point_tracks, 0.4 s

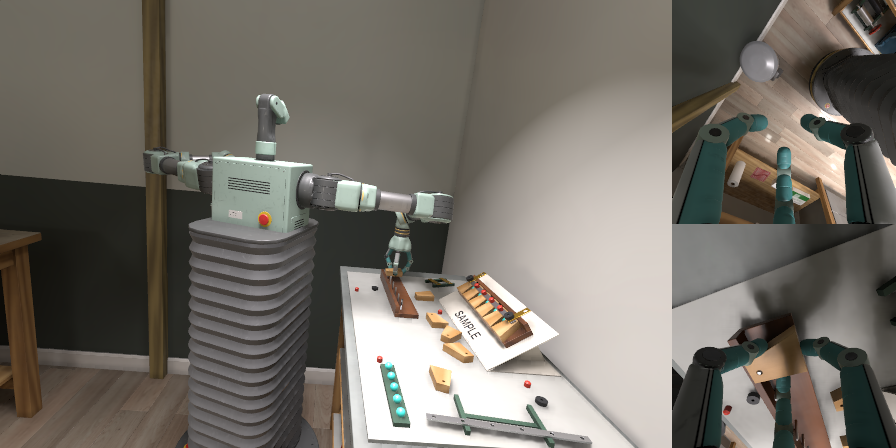R 251 192 1517, -10 97 21, 68 22 -70, 41, tips 0 -30 146, 24 14 146, -25 14 146. L -506 -48 1668, -9 97 21, 94 15 -31, 44, tips 0 30 147, 25 -15 146, -26 -15 147. Base. Camera 547, 9 -97 -21
0: (399.5, 241.5, 1.491)
1: (389.8, 267.1, 1.538)
2: (401.5, 271.7, 1.495)
3: (0.000, -0.030, 0.146)
4: (0.024, 0.014, 0.146)
5: (-0.025, 0.014, 0.146)
10: (224.7, 186.3, 1.643)
11: (229.9, 213.5, 1.658)
12: (218.1, 211.5, 1.678)
13: (0.000, 0.030, 0.147)
14: (0.025, -0.015, 0.146)
15: (-0.026, -0.015, 0.147)
base: (0.000, 0.000, 0.000)

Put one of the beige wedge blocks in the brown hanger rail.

0: (399.1, 244.3, 1.494)
1: (390.7, 270.3, 1.536)
2: (399.6, 273.9, 1.503)
3: (0.000, -0.014, 0.140)
4: (0.007, 0.004, 0.139)
5: (-0.007, 0.000, 0.137)
13: (0.000, 0.030, 0.146)
14: (0.026, -0.015, 0.146)
15: (-0.026, -0.015, 0.146)
